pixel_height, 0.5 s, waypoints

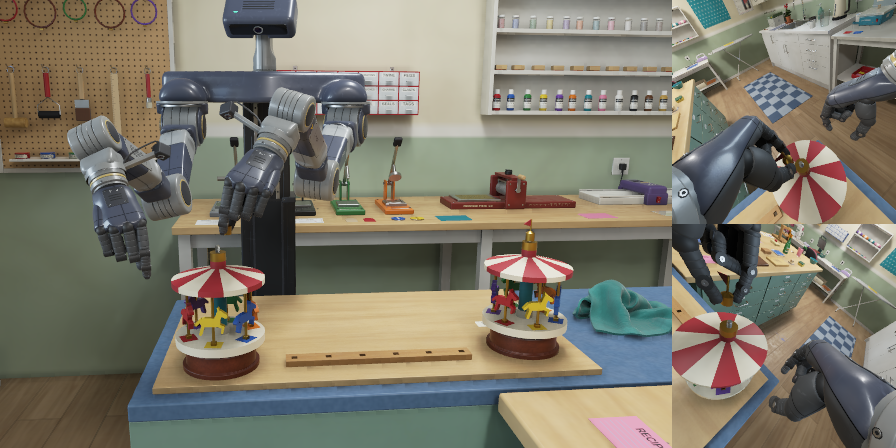R -317 276 951, 16 98 7, 44 0 -90, 23, tips 15 20 125, 16 73 125, 6 44 74, -10 40 66, -21 39 59. L -179 211 969, -34 94 3, 16 2 99, 4, tips 16 -33 124, 16 -58 125, 7 -45 63, -10 -42 56, -22 -42 51. Base. Camera 470, 0 21 98, 100 -1 0

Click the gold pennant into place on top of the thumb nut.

R142265193500500500501t500500500i500500500m500500500r500500499l500500500 L216230249500506501496t501489497i502511496m500500501r499501501l500500500 B500500500
